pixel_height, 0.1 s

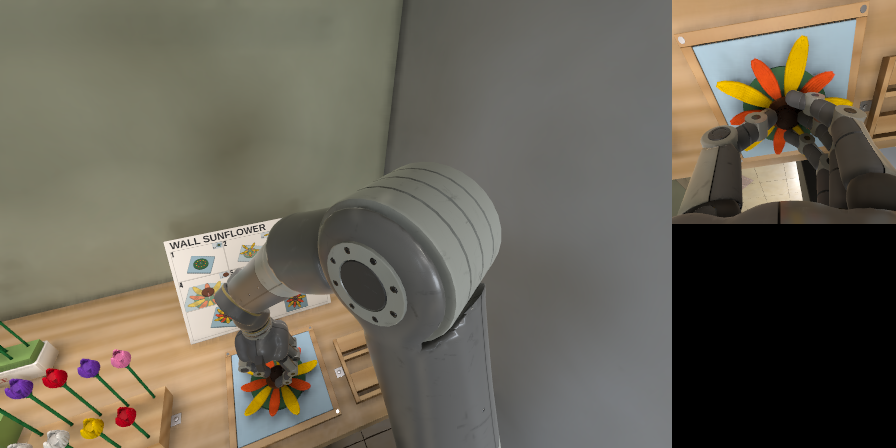R -150 688 335, 6 100 1, 99 -6 15, 27, tips 0 -21 175, 30 10 175, 0 29 180, -30 11 175. Base. Camera 752, 0 60 80, 100 0 0

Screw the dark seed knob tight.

R274368063499523500485t500514495i500500500m500476492r500500500 B500500500
